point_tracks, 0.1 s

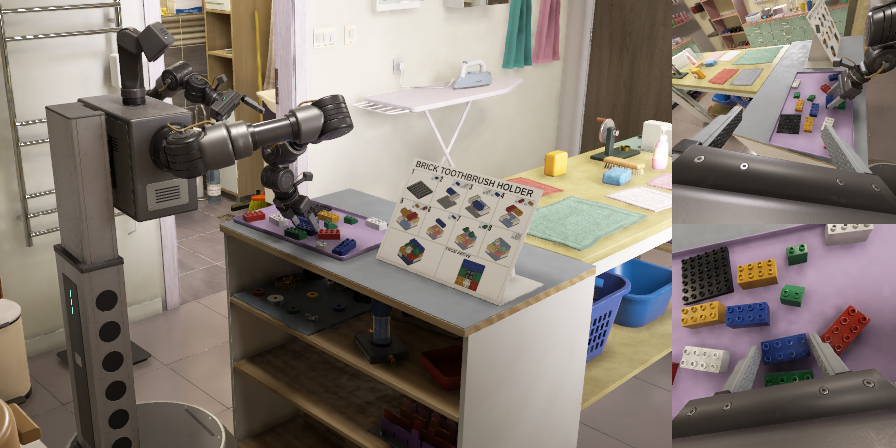R -90 1 2505, 36 62 69, 78 21 -59, 69. L -272 -328 2658, 84 52 -14, -49 65 -58, 110. Base. Camera 870, 0 -94 -33
0: (288.8, 197.4, 2.422)
1: (293.6, 220.2, 2.531)
2: (316.2, 226.4, 2.479)
10: (218.2, 101.1, 2.675)
11: (237.9, 131.8, 2.620)
12: (260.5, 108.1, 2.695)
base: (0.000, 0.000, 0.000)

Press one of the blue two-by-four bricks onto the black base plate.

0: (288.9, 199.4, 2.424)
1: (293.7, 222.1, 2.533)
2: (316.2, 228.3, 2.481)
10: (218.2, 101.0, 2.674)
11: (237.9, 131.7, 2.620)
12: (260.5, 108.1, 2.695)
